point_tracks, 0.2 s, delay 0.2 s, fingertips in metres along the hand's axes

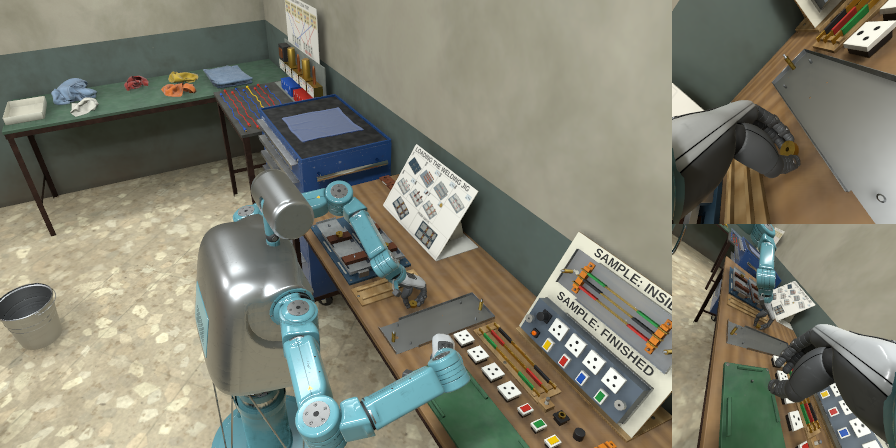R 255 346 1245, 9 64 76, 19 -76 62, 22, tips 15 29 124, 22 65 125, 4 65 125. L 257 264 1669, 3 82 57, -92 25 -31, 19, tips 16 -29 124, 24 -63 125, 6 -63 125. Base. Camera 1198, -4 -82 -57
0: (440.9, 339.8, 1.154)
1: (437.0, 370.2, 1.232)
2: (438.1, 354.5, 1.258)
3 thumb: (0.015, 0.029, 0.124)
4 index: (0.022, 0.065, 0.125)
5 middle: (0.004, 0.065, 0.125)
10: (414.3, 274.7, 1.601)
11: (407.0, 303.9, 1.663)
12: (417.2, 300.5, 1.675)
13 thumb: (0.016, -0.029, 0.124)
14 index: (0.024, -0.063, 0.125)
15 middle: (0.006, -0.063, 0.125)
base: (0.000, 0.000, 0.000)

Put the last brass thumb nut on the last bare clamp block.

0: (440.9, 339.8, 1.154)
1: (437.0, 370.2, 1.232)
2: (438.1, 354.4, 1.258)
4 index: (0.022, 0.066, 0.125)
10: (409.0, 257.4, 1.586)
11: (404.1, 287.1, 1.649)
12: (410.2, 284.6, 1.658)
13 thumb: (0.017, -0.047, 0.118)
14 index: (0.023, -0.055, 0.122)
15 middle: (0.006, -0.053, 0.121)
